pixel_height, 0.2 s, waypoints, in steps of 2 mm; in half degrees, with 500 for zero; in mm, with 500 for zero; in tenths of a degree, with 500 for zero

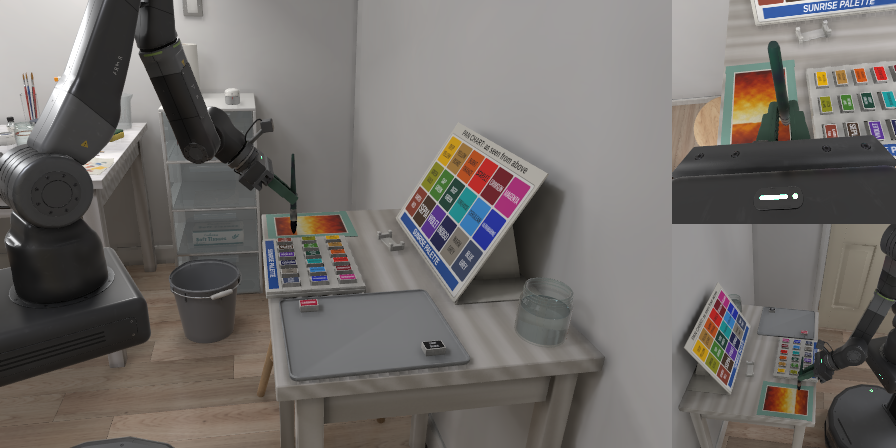R -92 399 1107, 73 68 11, 15 0 -99, 13. Base. Camera 1292, 1 39 92, 100 -2 0

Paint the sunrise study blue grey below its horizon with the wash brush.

R290196446500500500495 B500500500
